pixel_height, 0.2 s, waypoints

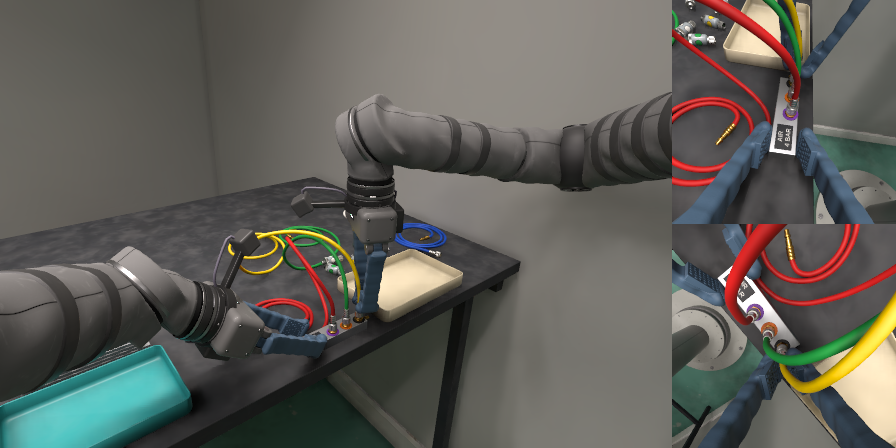R 49 346 521, 1 100 1, -20 -1 98, 6. L -37 372 466, 64 58 50, 61 0 -79, 27. Camera 396, 1 39 92, 100 -1 0

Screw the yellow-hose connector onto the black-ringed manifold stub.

R365300051500564501495 L305337024500500500490
